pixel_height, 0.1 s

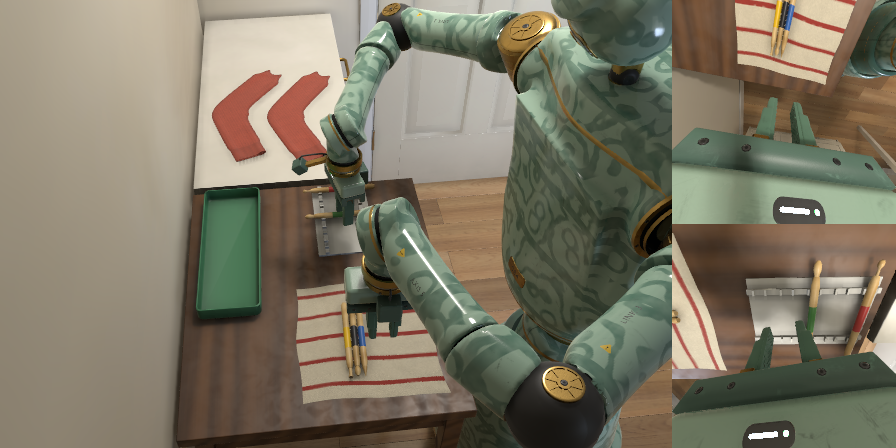R 7 939 952, 1 100 0, -32 0 95, 32. L 61 803 570, 0 100 1, 100 0 7, 20. Base. Camera 1006, -1 71 70, 100 1 0

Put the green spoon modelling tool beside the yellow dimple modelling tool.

R343201066500517500500 L382327203
